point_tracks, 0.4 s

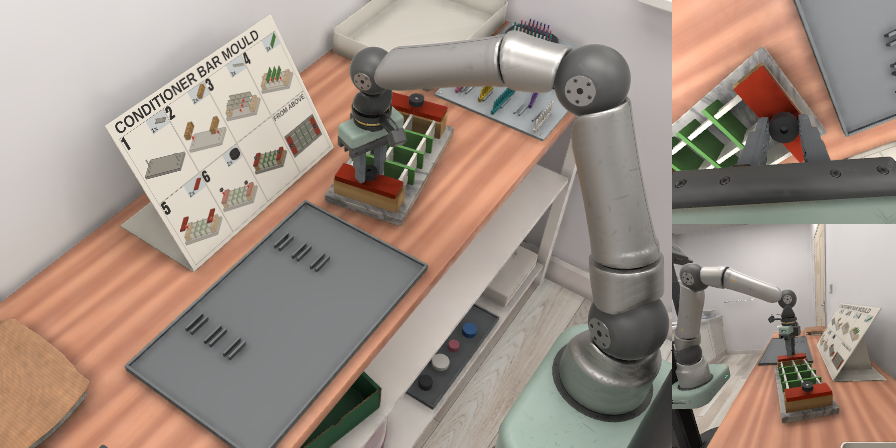R 62 -98 1429, 0 69 72, -84 39 -37, 31. Camera 1062, 0 -69 -72
0: (370.3, 119.1, 1.342)
1: (379.6, 165.1, 1.438)
2: (357.1, 175.2, 1.419)

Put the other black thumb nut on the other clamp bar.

0: (370.3, 119.5, 1.343)
1: (373.7, 171.0, 1.429)
2: (363.1, 169.3, 1.432)
